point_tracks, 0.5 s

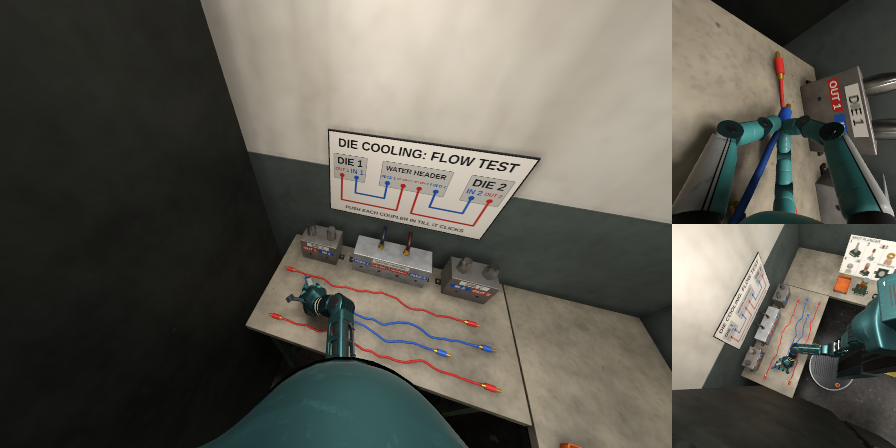R -105 234 878, -30 -27 92, 73 -68 4, 5, tips 0 -13 151, 6 3 148, -12 7 151. Base. Camera 851, 0 -68 -73
0: (314.7, 300.7, 0.768)
1: (305.8, 284.9, 0.878)
2: (310.5, 280.4, 0.878)
3: (0.000, -0.013, 0.151)
4: (0.006, 0.003, 0.148)
5: (-0.012, 0.007, 0.151)
base: (0.000, 0.000, 0.000)

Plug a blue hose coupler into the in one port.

0: (309.5, 298.7, 0.779)
1: (311.4, 279.2, 0.892)
2: (315.7, 277.2, 0.888)
3: (0.000, -0.004, 0.147)
4: (0.001, 0.000, 0.145)
5: (0.000, 0.000, 0.144)
